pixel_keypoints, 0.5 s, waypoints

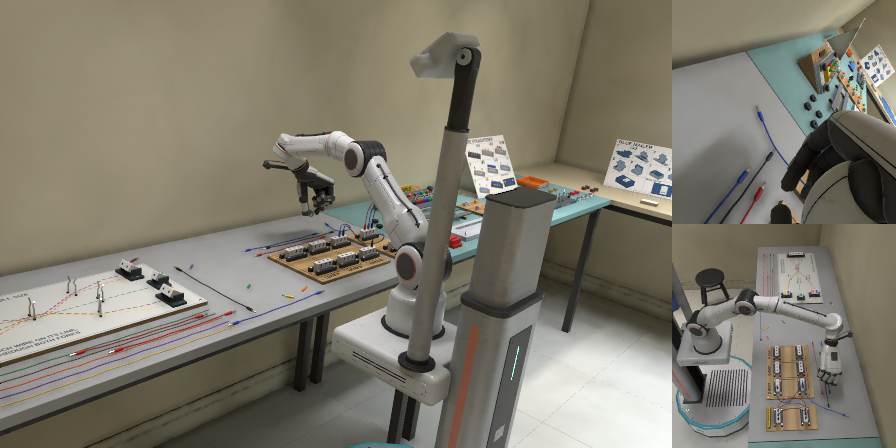R -75 -28 2333, 11 98 17, 54 -21 81, 6, tips 24 47 155, 25 87 157, 9 62 105, -14 57 94, -30 56 85. Base. Camera 785, 12 -94 -31

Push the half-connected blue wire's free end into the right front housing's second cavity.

R476437503467484514476484513t499501500i500500500m500500500r500500500l500500500 B500500500
